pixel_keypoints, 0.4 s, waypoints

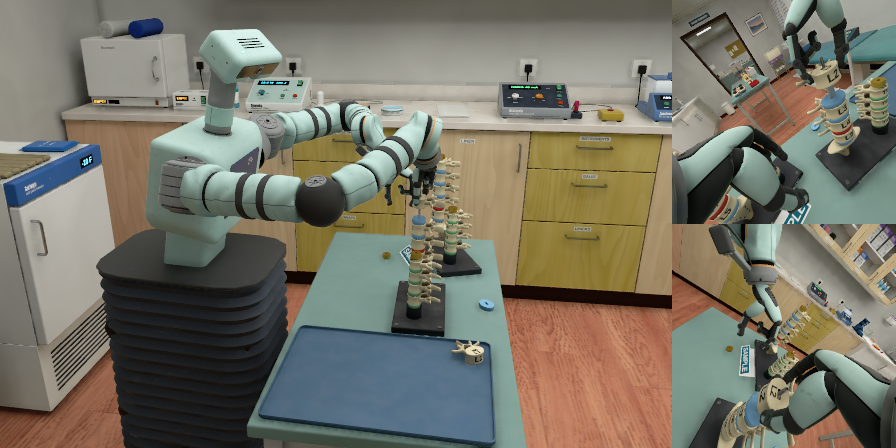R 194 -60 1425, -9 91 41, 47 -32 82, 23, tips 13 15 104, 13 63 105, 5 38 53. L 163 -56 1571, -4 99 11, -97 -7 22, 27, tips 12 -12 104, 13 -67 105, 6 -36 62. Base. Camera 724, -1 -93 -36

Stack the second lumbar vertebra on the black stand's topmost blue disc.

R593402504581477511585472502t502518496i502482496m500500500 L566394500553465501573466499t500500500i500500500m500500499 B500500500
